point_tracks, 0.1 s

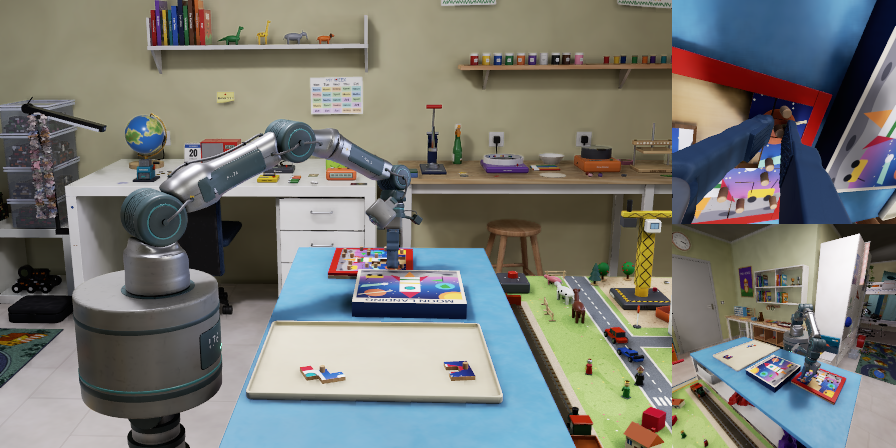R 162 116 2217, -2 100 -3, -10 -3 -99, 15. Base. Camera 1475, -1 -97 -24
0: (392.2, 221.5, 2.221)
1: (391.7, 263.3, 2.234)
2: (391.4, 263.5, 2.200)
base: (0.000, 0.000, 0.000)

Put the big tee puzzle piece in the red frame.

0: (392.0, 220.8, 2.219)
1: (391.6, 262.6, 2.233)
2: (391.3, 262.8, 2.199)
